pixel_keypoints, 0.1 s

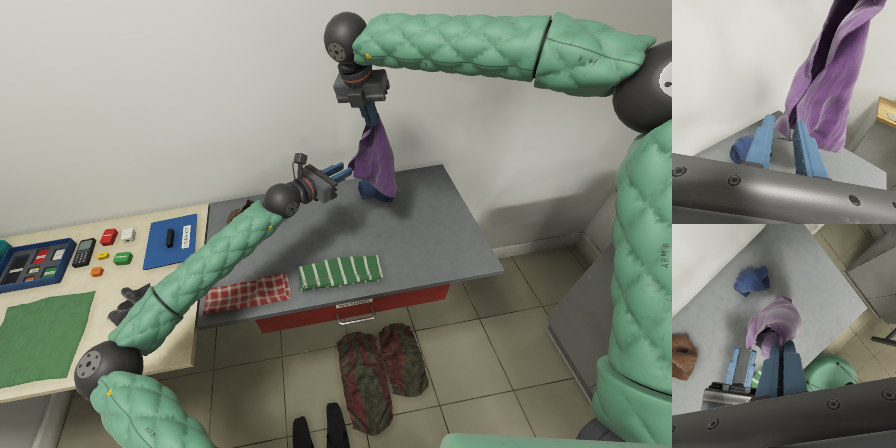R 85 -251 828, 31 51 80, 90 11 -42, 2. L 21 -150 946, 74 -45 50, 67 52 -52, 22. Base. Camera 1645, -7 -65 -75

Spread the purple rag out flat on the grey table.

R521280500531344498537343502 L474443500 B500500500
